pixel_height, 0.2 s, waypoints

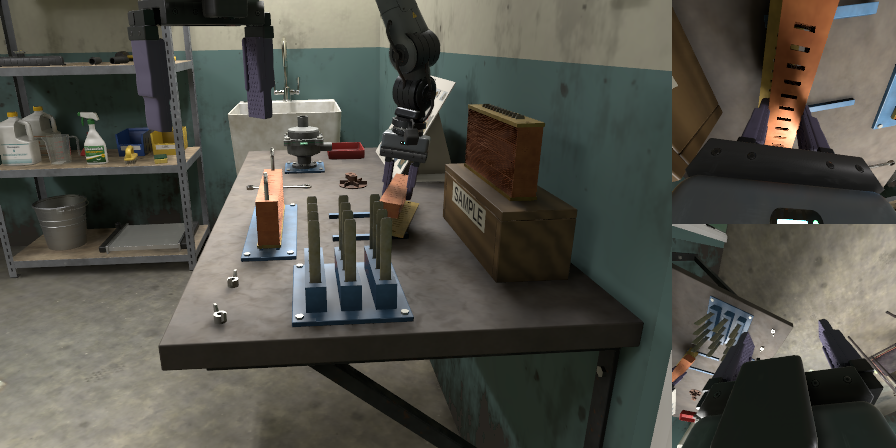R -114 59 495, 0 100 0, -73 0 -68, 94. L 126 306 1094, -14 99 0, -96 -14 23, 39. Base. Camera 374, -1 33 95, 100 2 0

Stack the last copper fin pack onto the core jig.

R212110314 L378177100499502502490 B500500500
